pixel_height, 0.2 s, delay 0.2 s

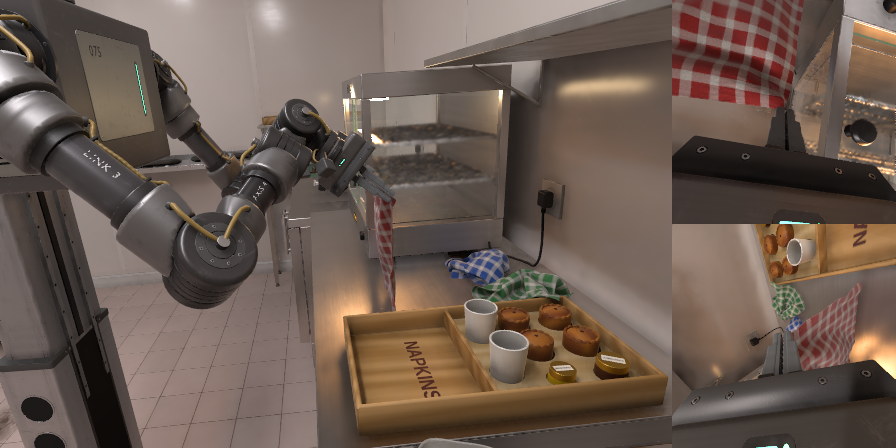R 83 183 752, 76 65 5, -64 76 -4, 2. L 67 183 999, 81 58 5, -7 0 100, 1. Base. Camera 456, -2 30 95, 100 7 0

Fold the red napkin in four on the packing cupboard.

R367214234499500508498 L353186235500500507501 B500500500
